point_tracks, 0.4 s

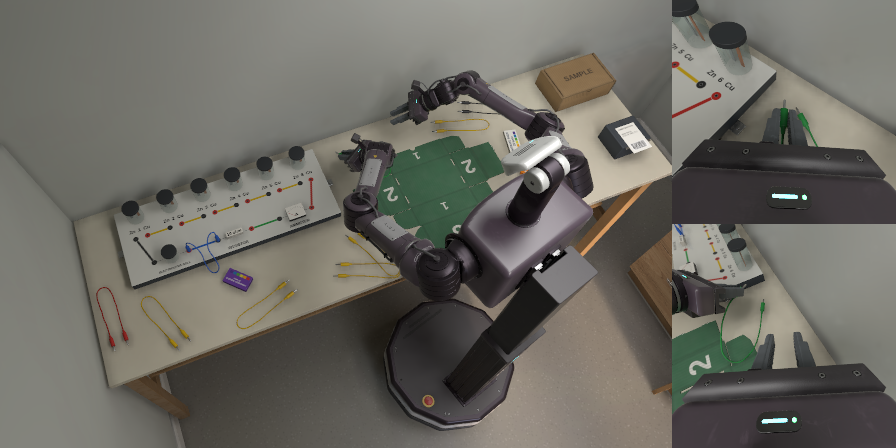R 203 -370 1999, -76 28 58, 2 -89 46, 27. L 26 -239 2004, -60 -12 79, 59 -73 34, 11. Base. Camera 2612, 0 -45 -89
0: (422.9, 102.4, 1.929)
1: (393.6, 121.9, 1.988)
2: (393.3, 111.0, 2.010)
10: (364.8, 155.1, 1.910)
11: (345.1, 151.3, 2.010)
12: (339.9, 157.3, 1.999)
base: (0.000, 0.000, 0.000)

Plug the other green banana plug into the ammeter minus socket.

0: (399.4, 132.9, 1.892)
1: (370.3, 142.8, 1.971)
2: (376.1, 132.0, 1.991)
10: (342.1, 177.3, 1.861)
11: (330.4, 169.1, 1.969)
12: (326.1, 173.1, 1.966)
